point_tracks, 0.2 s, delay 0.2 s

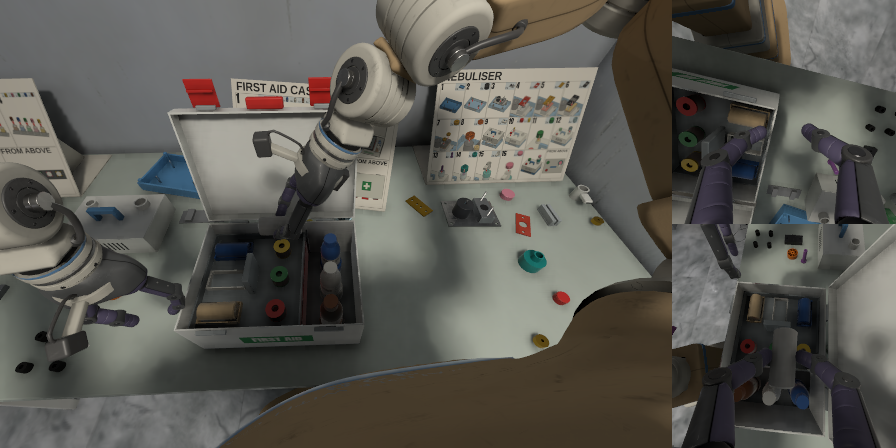R -87 -3 417, -53 57 63, -9 -78 63, 24, tips 0 -21 146, 0 20 146. L -272 132 388, -1 61 79, -95 24 -19, 40, tips 0 29 146, 0 -28 147. Base. Camera 563, 0 -61 -79
0: (317.1, 167.8, 0.341)
1: (279.6, 231.9, 0.403)
2: (280.8, 210.5, 0.430)
3: (0.000, -0.021, 0.146)
4: (0.000, 0.020, 0.146)
10: (90.8, 276.1, 0.292)
11: (127.9, 318.7, 0.382)
12: (172.0, 306.4, 0.394)
13: (0.000, 0.029, 0.146)
14: (0.000, -0.028, 0.147)
base: (0.000, 0.000, 0.000)

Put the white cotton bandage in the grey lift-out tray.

0: (248.3, 197.0, 0.354)
1: (222.5, 250.3, 0.421)
2: (225.8, 235.5, 0.439)
3: (0.000, -0.010, 0.141)
4: (0.000, 0.005, 0.140)
10: (90.3, 276.4, 0.292)
11: (127.4, 319.0, 0.382)
12: (171.8, 306.5, 0.393)
14: (0.000, -0.027, 0.146)
